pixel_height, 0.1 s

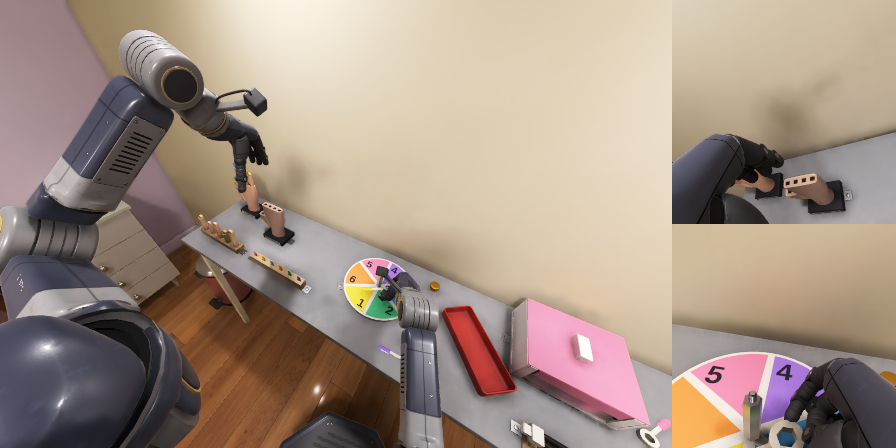R 157 620 371, -37 87 33, 66 0 75, 14, tips 17 26 107, 17 66 108, 7 44 68, -10 40 60, -21 40 55. L -186 260 448, 0 100 0, -14 0 -99, 96, tips 15 12 123, 21 -106 124, 4 -106 125, -13 -107 122, -28 -104 102. Base. Camera 655, 0 68 73, 100 0 0

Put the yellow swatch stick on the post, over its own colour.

R385285066499493499486t500507497i502491497m500500498r500500498l500500498 L252172395 B500500500
